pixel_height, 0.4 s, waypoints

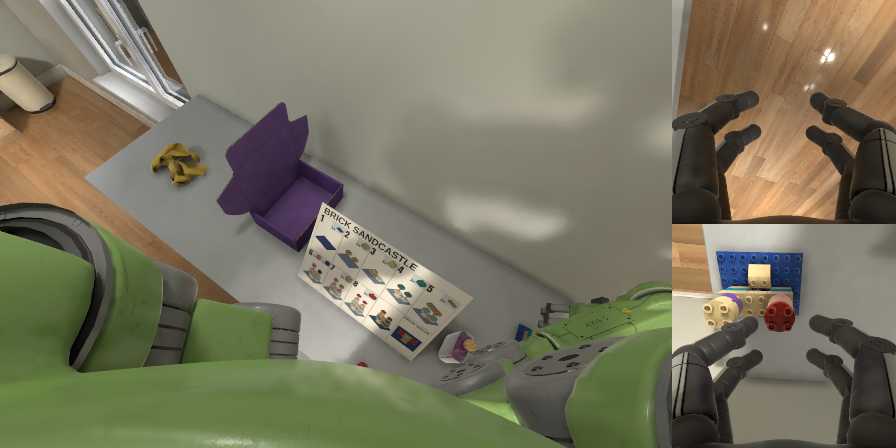R 572 749 83, -1 100 -1, -88 0 48, 46, tips 19 -31 146, 18 31 146, -18 30 147, -18 -30 147. L -497 657 30, 0 100 0, -17 0 -98, 46, tips 18 31 147, 18 -31 147, -18 -31 147, -18 31 147. Base. Camera 879, 0 89 46, 100 0 0

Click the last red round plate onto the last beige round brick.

R559318181501500501489t500505499i500493499m500492499r500508499 L108348222500500500501t500500500i500500500m500500500r500500500 B500500500
